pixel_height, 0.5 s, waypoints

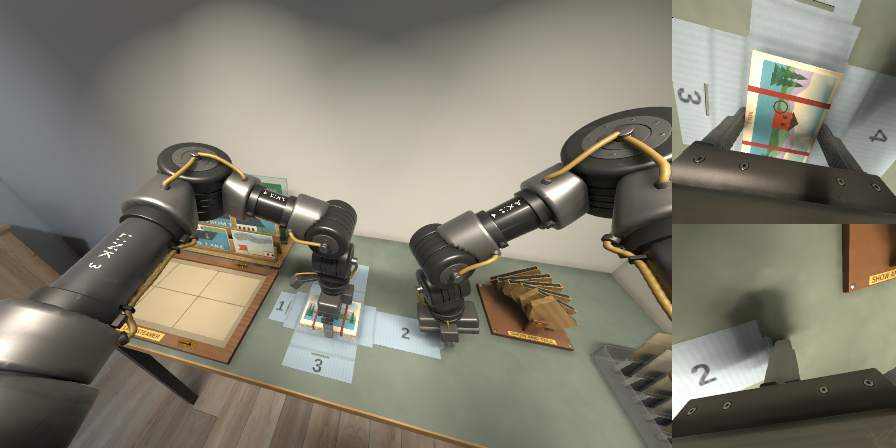R 265 534 248, 33 94 -7, 92 -34 -21, 0. L -5 535 316, 0 100 0, 23 0 97, 95. Base. Camera 549, 0 61 79, 100 0 0

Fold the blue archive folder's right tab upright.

R445339013500500500500 L333314006500499500500
